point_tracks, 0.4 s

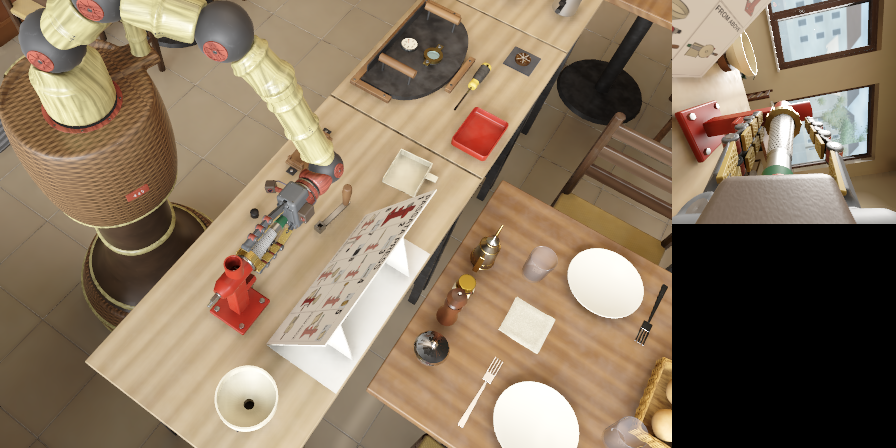R -177 62 1282, -55 71 -44, -6 -56 -83, 68. Base. Camera 1328, 5 -49 -87
0: (285.6, 212.9, 1.335)
1: (256.1, 262.4, 1.319)
2: (248.9, 241.2, 1.246)
base: (0.000, 0.000, 0.000)

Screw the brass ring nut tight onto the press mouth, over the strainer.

0: (285.7, 213.2, 1.334)
1: (242.2, 251.2, 1.316)
2: (263.4, 253.4, 1.248)
